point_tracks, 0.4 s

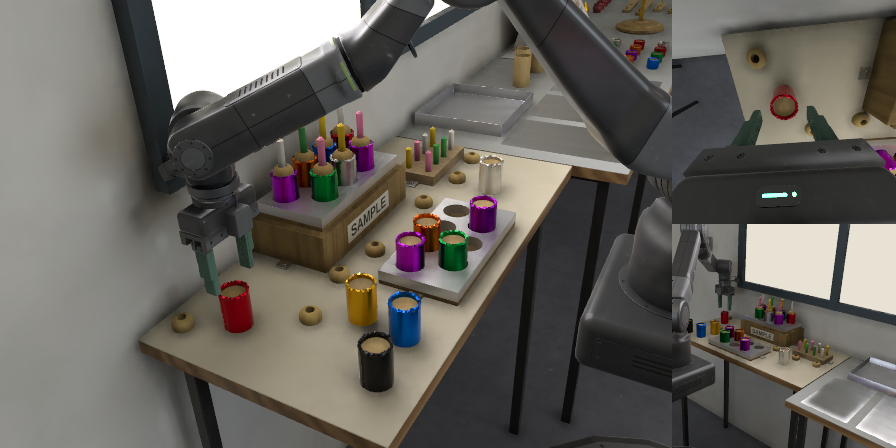R -152 69 917, 7 86 50, 52 -46 72, 64. Base. Camera 607, -7 -86 -50
0: (215.3, 197.7, 0.856)
1: (209.4, 287.0, 0.886)
2: (247.2, 256.7, 0.947)
base: (0.000, 0.000, 0.000)

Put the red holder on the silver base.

0: (218.2, 208.0, 0.865)
1: (212.0, 296.1, 0.895)
2: (249.3, 265.6, 0.956)
